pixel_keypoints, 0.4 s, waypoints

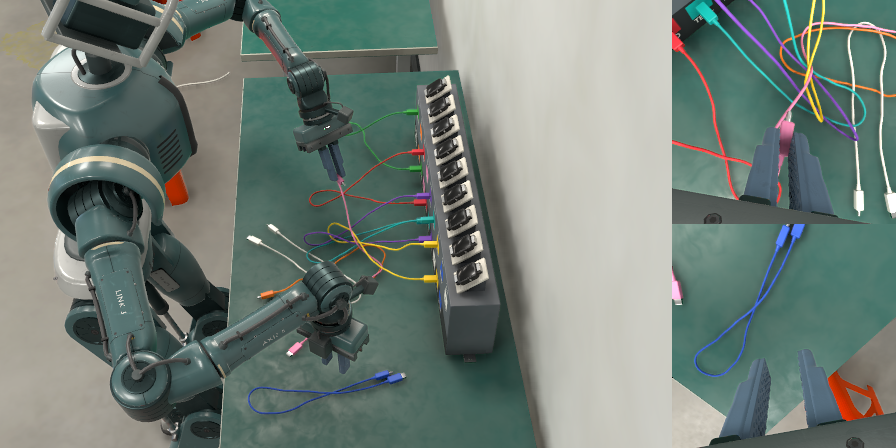R -1 230 1515, 6 65 76, 84 37 -39, 24. L 1 -106 1892, 30 88 38, -81 44 -39, 9. Base. Camera 1427, -2 -69 -72

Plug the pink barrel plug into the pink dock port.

R494642500 L496344494519418501523410502 B500500500
